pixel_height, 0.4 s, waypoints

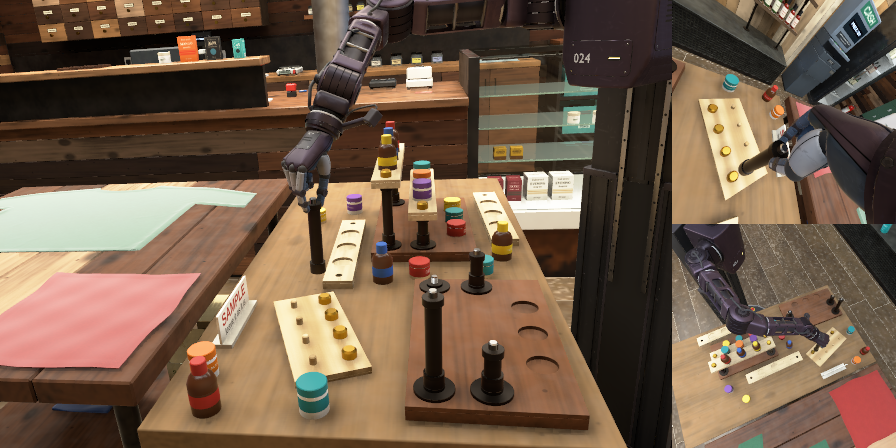R -59 276 868, 0 100 -1, -68 -1 -73, 11, tips 12 23 104, 14 55 105, 6 37 54, -8 34 49, -18 33 44. Base. Camera 477, -2 34 94, 100 7 0

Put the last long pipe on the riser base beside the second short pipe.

R335194211500464499489t506532486i505469484m500501498r500501499l500500499
